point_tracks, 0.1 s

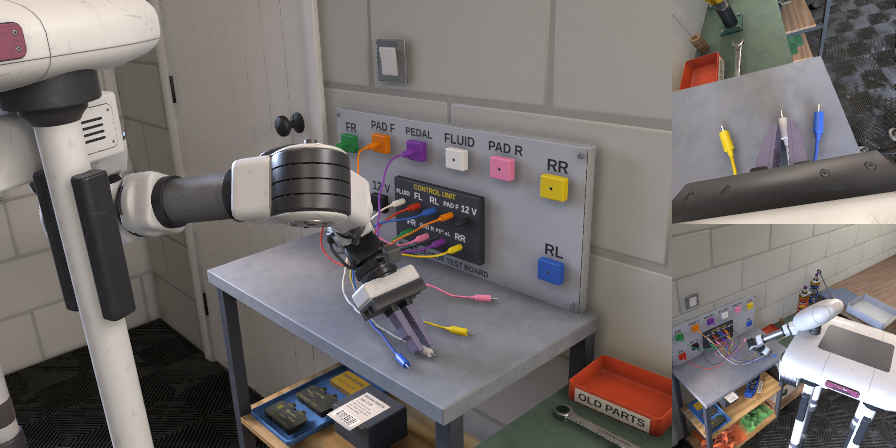R 135 190 1079, 49 82 -29, -78 27 -57, 11. Camera 572, -7 -94 -34
0: (381.0, 278.8, 1.114)
1: (426.4, 338.9, 1.088)
2: (412.6, 346.0, 1.070)

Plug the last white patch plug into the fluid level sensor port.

0: (380.6, 278.0, 1.112)
1: (423.3, 339.7, 1.083)
2: (414.4, 344.2, 1.072)
